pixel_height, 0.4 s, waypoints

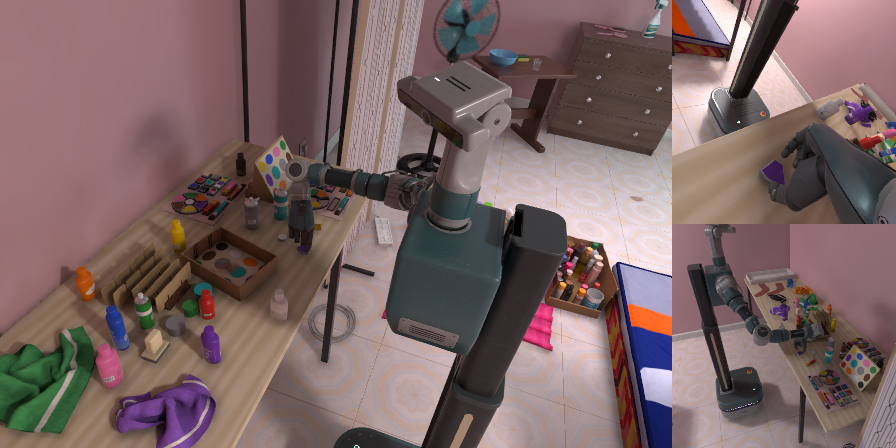R -9 955 1125, 1 100 0, 15 0 -99, 24, tips 15 20 124, 15 74 125, 6 43 73, -10 40 66, -21 39 59. Base. Camera 988, 5 61 79, 100 -9 0

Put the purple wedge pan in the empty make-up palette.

R304248011500499500503t500498500i500502500m500500501r500500501l500499500 B500500500
